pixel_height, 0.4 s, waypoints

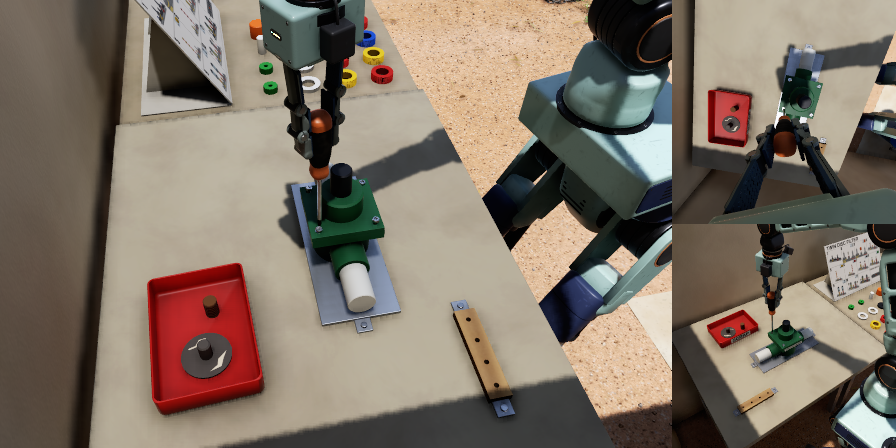R -22 448 560, 0 100 1, 78 -1 63, 28. Base. Camera 717, 0 74 67, 100 -1 0

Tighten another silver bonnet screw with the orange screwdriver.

R315134269499397499472
